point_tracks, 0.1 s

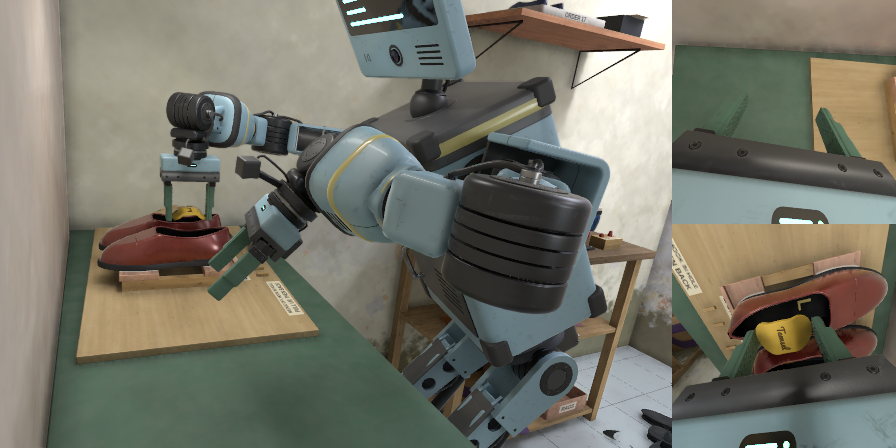R -305 -20 980, -11 96 27, -91 2 -42, 68. L -158 68 641, -73 69 2, -23 -28 93, 87. Base. Camera 423, 11 -96 -26
0: (189.4, 155.6, 0.948)
1: (209.5, 213.1, 0.999)
2: (165.6, 213.4, 0.962)
10: (282.5, 212.4, 0.638)
11: (218.3, 259.5, 0.691)
12: (218.7, 289.7, 0.591)
base: (0.000, 0.000, 0.000)

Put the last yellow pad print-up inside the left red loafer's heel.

0: (189.8, 156.8, 0.949)
1: (209.8, 214.3, 1.000)
2: (166.0, 214.5, 0.963)
10: (282.5, 212.3, 0.638)
11: (218.3, 259.4, 0.691)
12: (218.7, 289.6, 0.591)
